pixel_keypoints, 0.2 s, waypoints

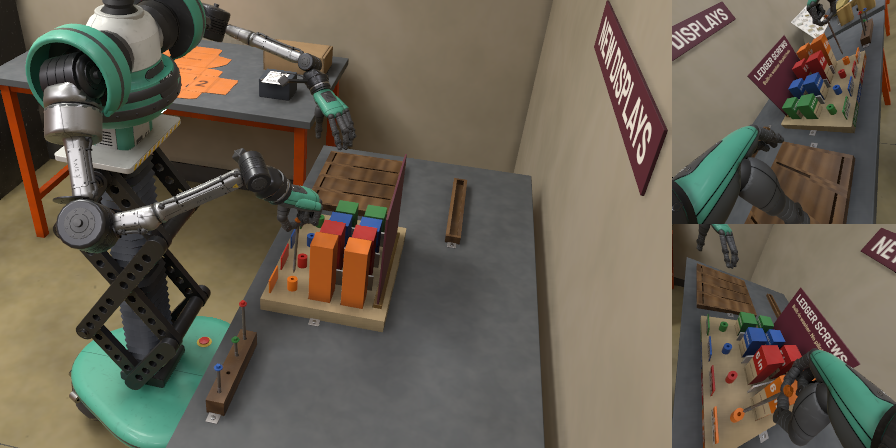R -77 9 1437, -1 78 62, 84 -34 43, 0, tips 18 35 106, 19 52 108, 6 45 62, -10 42 56, -22 42 51. L -18 -237 1873, 5 89 45, -57 -35 74, 96, tips 15 12 123, 21 -105 124, 4 -107 126, -13 -107 122, -28 -105 102. Base. Camera 1804, 5 -83 -56

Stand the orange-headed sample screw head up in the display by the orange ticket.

R461440502t503519488i504482486m500500500r500500500l500500500 L491312500483367498504381502t500500500i500500500m500500500r500501500l500500500 B500500500
